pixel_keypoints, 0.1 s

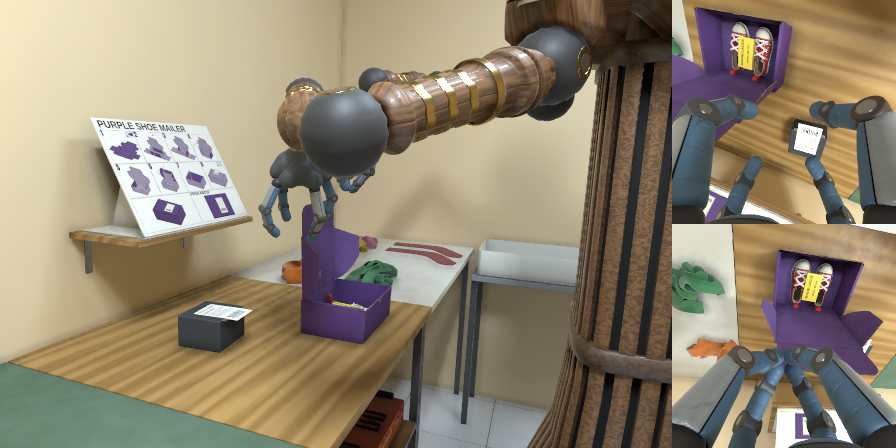R 40 -107 1381, -22 96 16, -84 -10 -53, 8, tips 0 -13 179, 13 0 180, 0 15 179, -14 0 180. L -84 2 1117, -8 89 45, 54 41 -73, 94, tips 0 57 179, 57 0 179, 0 -57 178, -57 0 179. Base. Camera 471, 3 -99 -16

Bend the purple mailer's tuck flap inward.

R511377483507443482500442486t500505500i493500499m500494500r507500500 L454432508471521506438494501t500501500i500500500m500500500r500500500 B500500500
